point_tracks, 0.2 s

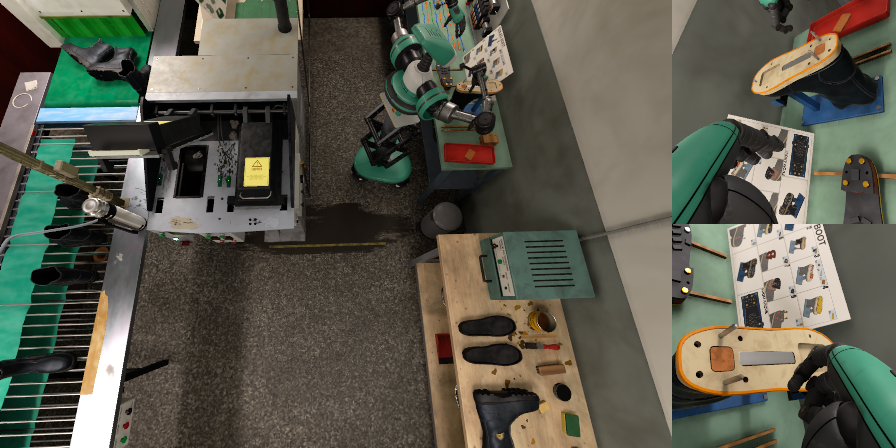R 867 -858 1665, 11 43 90, 63 -73 27, 39, tips 15 10 115, 15 84 116, 6 44 74, -10 40 66, -21 39 59. L 744 -1243 1693, 16 16 97, -61 -76 23, 96, tips 15 12 123, 21 -105 125, 4 -106 125, -12 -107 121, -28 -104 102. Base. Camera 2448, 1 -27 -96
0: (479.4, 69.3, 1.557)
1: (469.8, 90.1, 1.657)
2: (474.5, 84.6, 1.673)
3: (0.015, 0.010, 0.115)
4: (0.015, 0.084, 0.116)
5: (0.006, 0.044, 0.074)
6: (-0.010, 0.040, 0.066)
7: (-0.021, 0.039, 0.059)
10: (456.0, 12.2, 1.576)
11: (444.3, 24.4, 1.706)
12: (457.1, 35.1, 1.680)
13: (0.015, 0.012, 0.123)
14: (0.021, -0.105, 0.125)
15: (0.004, -0.106, 0.125)
16: (-0.012, -0.107, 0.121)
17: (-0.028, -0.104, 0.102)
base: (0.000, 0.000, 0.000)

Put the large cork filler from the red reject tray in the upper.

0: (480.5, 71.2, 1.550)
1: (471.7, 91.8, 1.651)
2: (475.0, 85.5, 1.667)
3: (0.015, 0.010, 0.114)
4: (0.014, 0.084, 0.116)
5: (0.006, 0.044, 0.073)
13: (0.015, 0.013, 0.123)
14: (0.021, -0.105, 0.124)
